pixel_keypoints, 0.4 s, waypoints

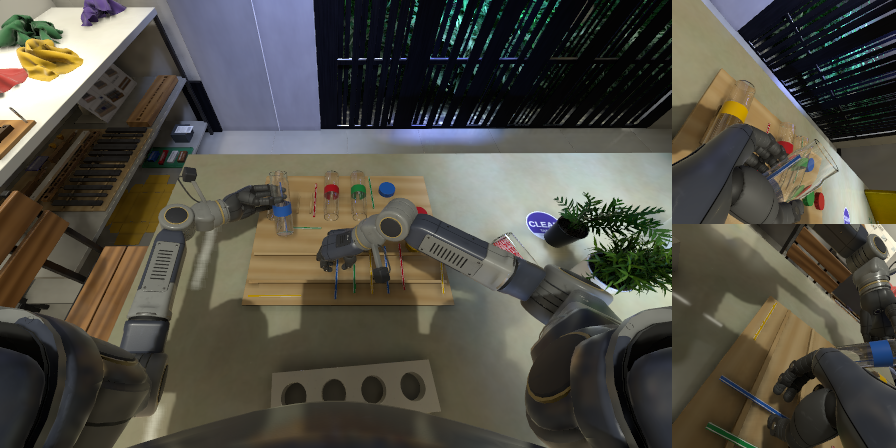R 3 108 669, 0 53 85, -100 -5 3, 22, tips 15 28 124, 24 65 126, 6 64 125, -10 40 66, -21 40 59. L -144 -74 668, 100 -3 4, 5 46 -88, 40, tips 15 -19 124, 21 -74 125, 4 -74 125, -13 -75 122, -28 -88 110. Base. Head 0 57. Camera 670, 0 -54 -84

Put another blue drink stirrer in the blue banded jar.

R499536533505566528494566527t500506500i500491500m500493500r500500500l500500500 L397458500442461510445451490t502464488i500521495m500512497r501507499l500499500 B500500500 E500499
